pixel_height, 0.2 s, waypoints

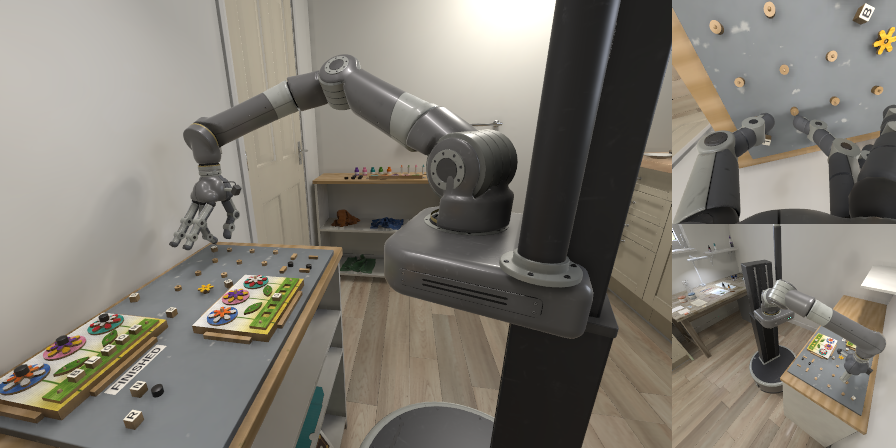R -358 304 850, -1 100 -4, -50 -4 -86, 25, tips 0 -25 176, 30 125 157, 0 23 178, -30 123 159. Base. Camera 401, -2 32 95, 100 5 0

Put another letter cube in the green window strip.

R213230094501503502501t500500501i500500500m500500500r500503498 B500500500
